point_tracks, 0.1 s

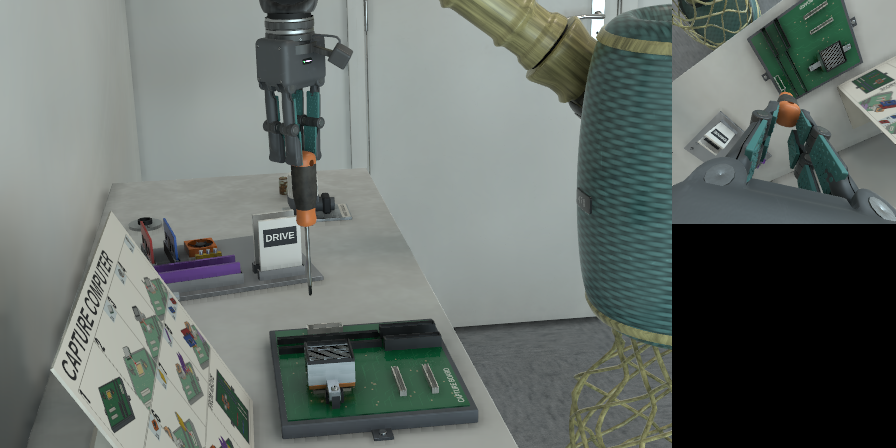R -55 -102 1401, 3 95 31, -65 26 -72, 24. Camera 626, -3 -95 -31
0: (290.0, 56.3, 1.363)
1: (304.9, 143.1, 1.417)
2: (282.7, 149.8, 1.385)

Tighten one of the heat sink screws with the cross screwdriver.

0: (292.7, 56.0, 1.341)
1: (299.9, 146.0, 1.386)
2: (293.0, 149.5, 1.369)
